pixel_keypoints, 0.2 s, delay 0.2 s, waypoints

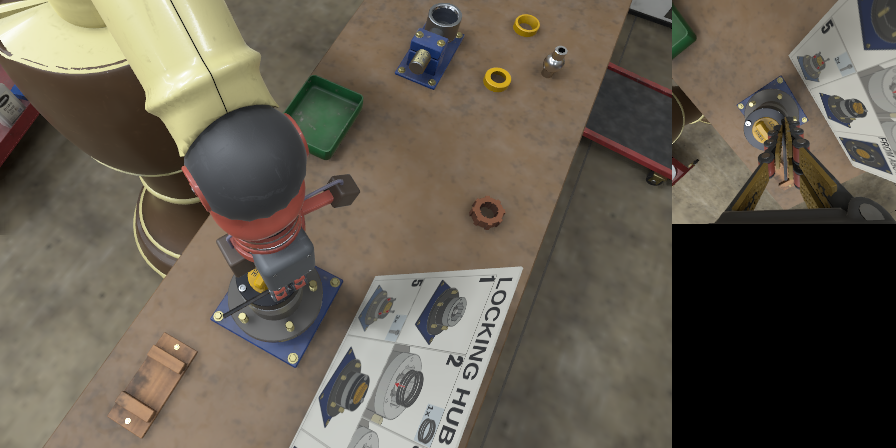R -65 71 562, -1 41 91, 53 78 -34, 4. Camera 726, 1 -40 -91

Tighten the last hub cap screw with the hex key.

R437523505451565504445586505
